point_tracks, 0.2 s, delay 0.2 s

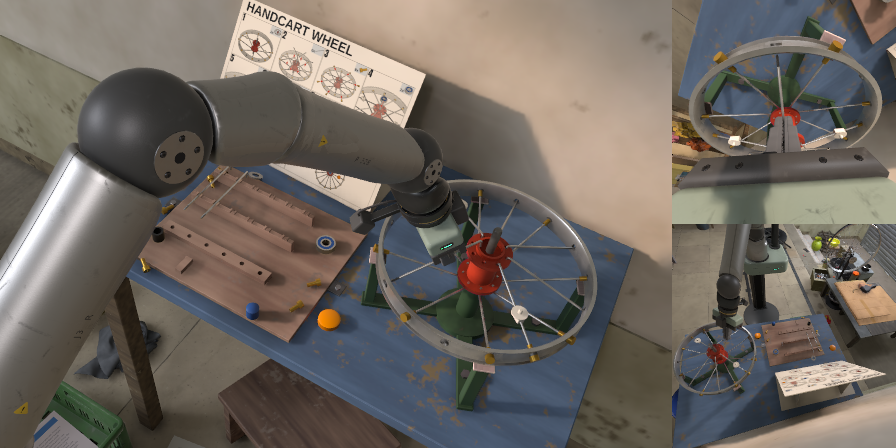R 159 44 967, 32 53 78, -28 -74 61, 1. Camera 916, 9 -66 -75
0: (427.2, 207.6, 0.873)
1: (447.4, 258.9, 0.961)
2: (441.8, 247.6, 0.974)

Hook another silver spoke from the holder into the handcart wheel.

0: (424.6, 209.1, 0.875)
1: (443.3, 260.4, 0.963)
2: (438.1, 249.8, 0.975)
